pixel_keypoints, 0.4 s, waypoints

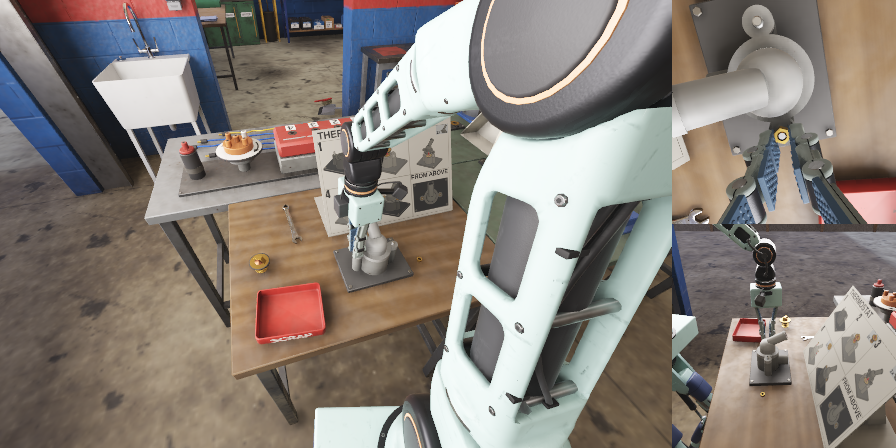R 49 57 653, 1 70 71, 34 67 -66, 12. Base. Camera 1459, 0 -71 -71

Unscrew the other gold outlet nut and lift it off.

R524481495516534482525537508 B500500500
